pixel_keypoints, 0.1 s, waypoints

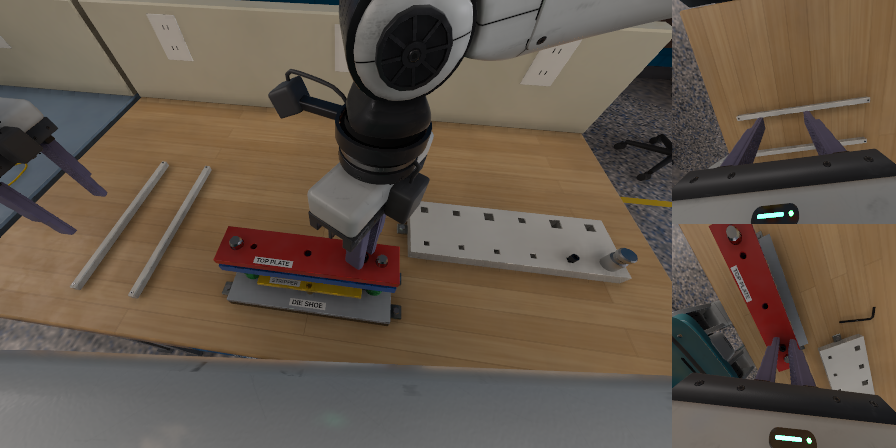R 34 37 353, 0 56 83, 62 -65 44, 18. L -449 -28 454, 0 56 83, 14 -82 55, 73. Camera 450, 0 -56 -83

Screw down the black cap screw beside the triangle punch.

R533455493519559491528524500 L173396501263446500227508500
